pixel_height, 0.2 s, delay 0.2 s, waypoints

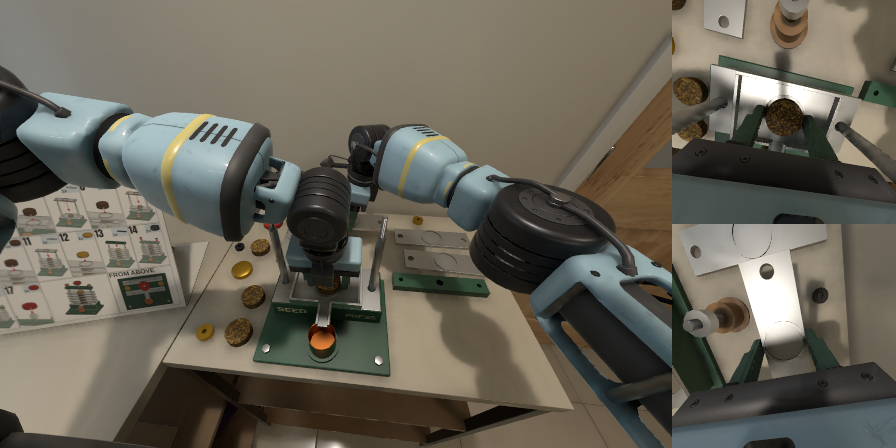R 35 388 451, -17 99 1, 9 0 100, 57. L -15 368 246, 1 99 16, 99 1 -10, 55. Base. Head 5 42. Camera 450, 0 67 74, 100 0 0

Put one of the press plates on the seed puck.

R346203132500500500485 L327277091500500500504 B500500500
